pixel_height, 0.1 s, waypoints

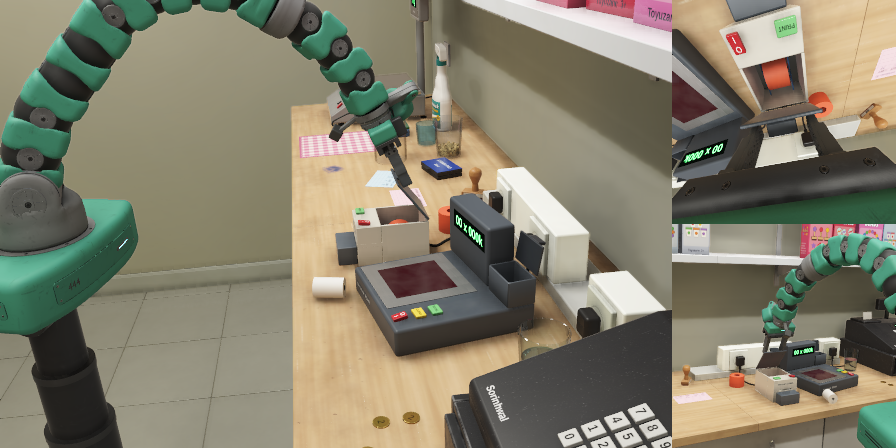R 100 457 1296, 38 92 2, -6 0 100, 60. Camera 628, -3 39 92, 100 7 0

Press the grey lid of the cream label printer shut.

R391185147500500499500
